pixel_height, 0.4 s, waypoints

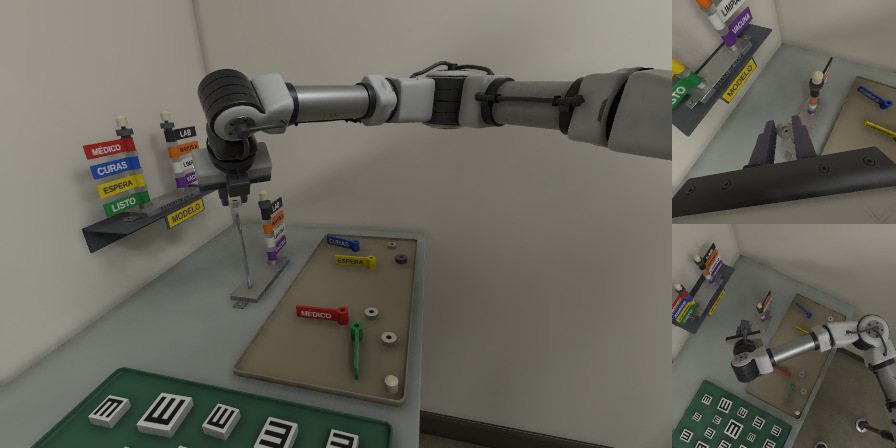R -195 171 567, -29 71 64, 91 0 42, 23. Camera 381, -2 38 92, 100 5 0

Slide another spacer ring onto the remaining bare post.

R234201200500500500477
